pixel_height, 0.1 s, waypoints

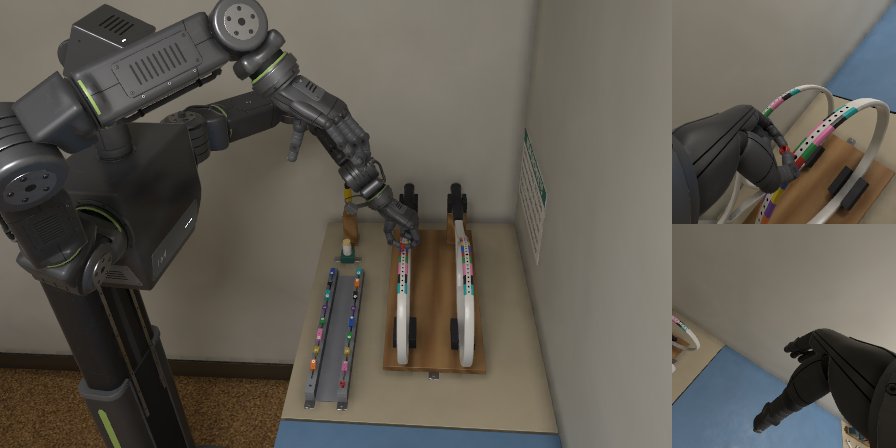R -41 375 720, 0 100 0, 98 0 -22, 81, tips 13 -10 103, 18 89 104, 3 90 105, -11 90 102, -24 88 86. L 90 807 1082, 4 100 -5, -92 6 39, 1, tips 16 -28 90, 15 -47 92, 5 -38 52, -9 -36 47, -18 -35 43. Base. Camera 1097, -4 56 83, 100 8 0

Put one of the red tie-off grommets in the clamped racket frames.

R326156722 L403249284500500500499t501493497i501507496m500500501r501501501l500500500 B500500500
